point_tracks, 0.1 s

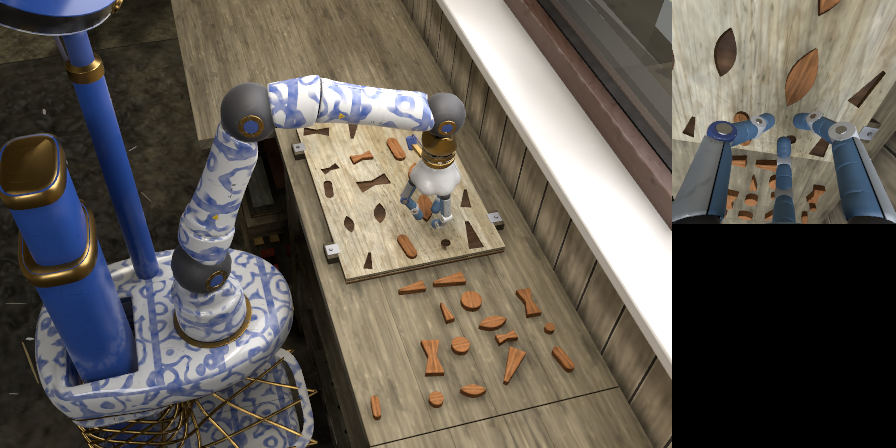R 183 -19 1464, 1 66 75, 100 5 -5, 26, tips 0 -21 147, 18 10 147, -18 10 147. Base. Camera 1943, 0 -66 -75
0: (435.1, 169.0, 1.374)
1: (417.5, 212.5, 1.465)
2: (441.1, 213.7, 1.463)
3: (0.000, -0.021, 0.147)
4: (0.018, 0.010, 0.147)
5: (-0.018, 0.010, 0.147)
base: (0.000, 0.000, 0.000)

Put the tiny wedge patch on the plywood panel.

0: (440.4, 188.0, 1.341)
1: (422.0, 231.2, 1.433)
2: (446.3, 232.7, 1.430)
4: (0.018, 0.011, 0.147)
